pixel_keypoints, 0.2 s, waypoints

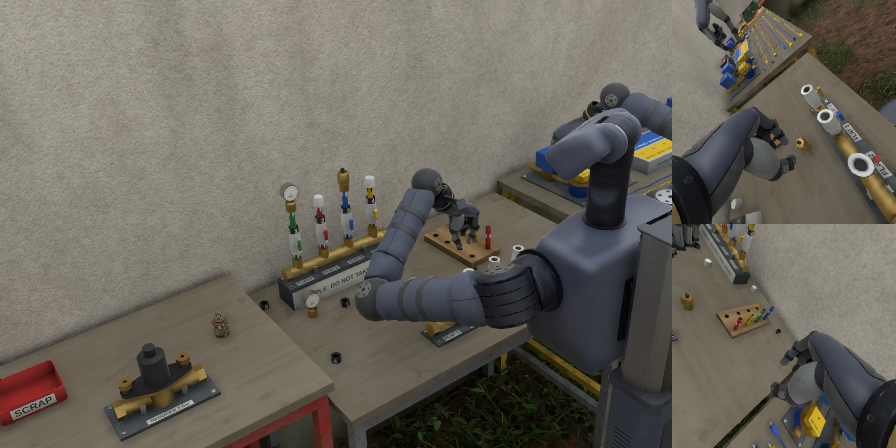R 618 -165 2009, 7 86 50, -88 -19 45, 17, tips 15 25 125, 15 70 125, 7 43 74, -10 41 66, -22 39 60. L 322 44 1870, 8 86 50, -83 33 -45, 8, tips 16 -30 123, 16 -63 125, 6 -43 74, -10 -40 65, -22 -39 59. Base. Camera 1173, -8 -86 -50

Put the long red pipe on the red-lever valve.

R730346500731409501721406499t500500500i500500500m500500500r500500499l500500500 L634453525628517524638511526t499503501i499496501m500500500r500500501l501500501 B500500500
